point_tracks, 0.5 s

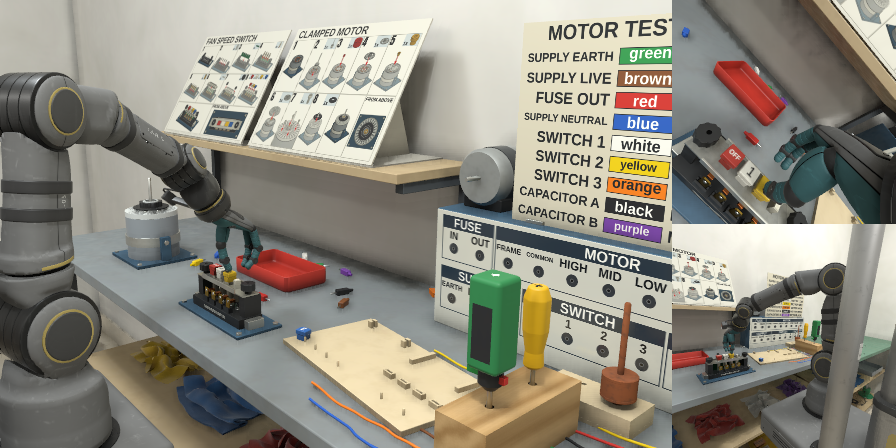R -179 73 1177, -1 97 23, 78 -14 61, 25, tips 12 20 104, 20 57 105, 6 57 105. Base. Camera 442, 0 -97 -23
0: (235.0, 198.2, 1.149)
1: (226.0, 265.2, 1.163)
2: (247.4, 260.8, 1.191)
3: (0.012, 0.020, 0.104)
4: (0.020, 0.057, 0.105)
5: (0.006, 0.057, 0.105)
base: (0.000, 0.000, 0.000)

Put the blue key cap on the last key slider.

0: (234.4, 193.2, 1.147)
1: (226.3, 260.3, 1.162)
2: (247.3, 255.9, 1.189)
3: (0.013, 0.021, 0.104)
